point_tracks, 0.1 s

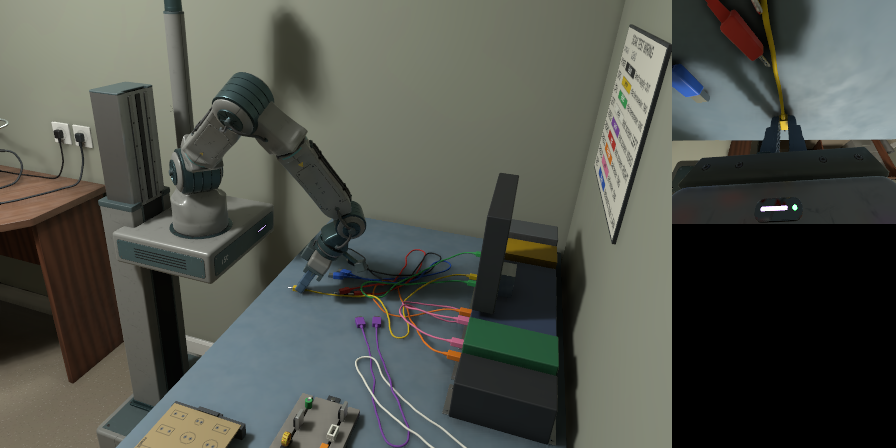R -84 152 1297, -51 72 46, -21 42 -88, 11. Base. Camera 710, 3 -90 -43
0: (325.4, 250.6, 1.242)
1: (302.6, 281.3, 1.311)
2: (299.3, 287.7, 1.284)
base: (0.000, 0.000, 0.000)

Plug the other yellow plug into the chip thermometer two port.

0: (326.3, 245.4, 1.236)
1: (302.9, 277.5, 1.300)
2: (300.6, 281.7, 1.283)
